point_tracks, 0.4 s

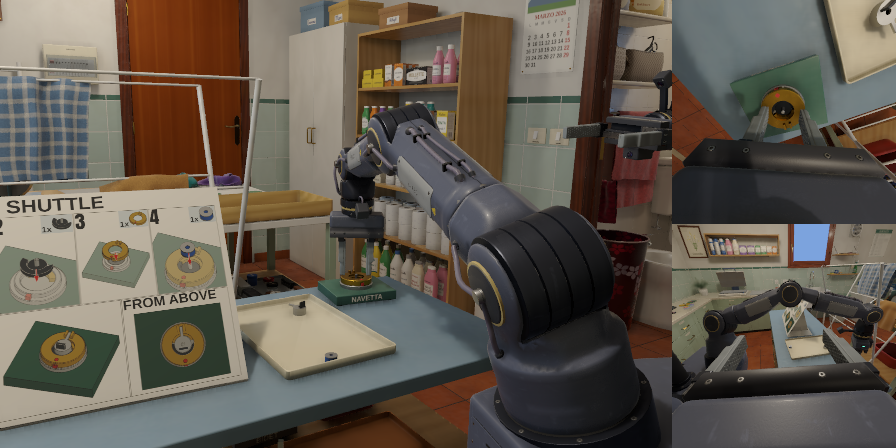R 430 -145 925, -94 12 -33, -35 -25 90, 110. L 42 95 1193, -1 97 23, -100 -2 0, 44. Base. Camera 385, 1 -98 -20
0: (650.5, 130.3, 0.964)
1: (628.0, 140.0, 0.866)
2: (567.3, 131.1, 0.983)
10: (355.9, 212.5, 1.165)
11: (339.6, 267.4, 1.193)
12: (369.7, 267.8, 1.193)
base: (0.000, 0.000, 0.000)

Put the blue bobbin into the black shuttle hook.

0: (651.0, 130.0, 0.963)
1: (628.5, 139.8, 0.865)
2: (567.7, 130.7, 0.982)
10: (354.4, 209.7, 1.082)
11: (335.0, 266.9, 1.117)
12: (366.8, 267.4, 1.122)
